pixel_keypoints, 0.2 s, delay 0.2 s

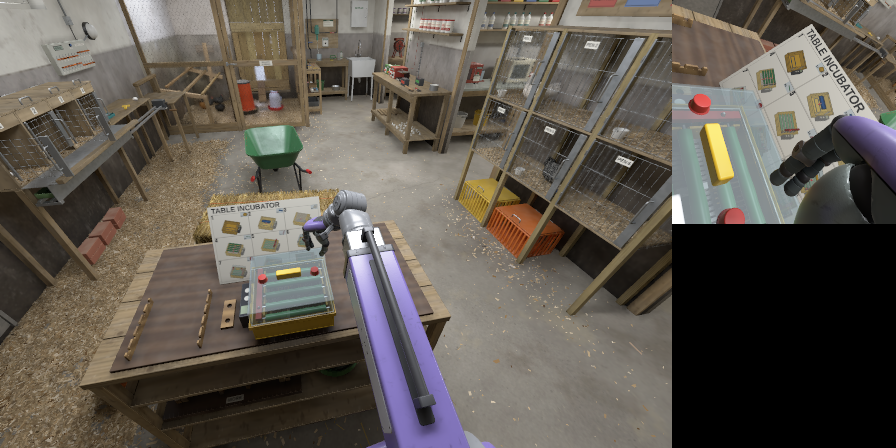R -63 76 820, 0 79 61, -78 -39 49, 32, tips 15 24 122, 23 71 123, 7 71 123, -8 32 78, -18 32 70. Base. Camera 1696, 0 -79 -62

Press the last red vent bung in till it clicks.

done
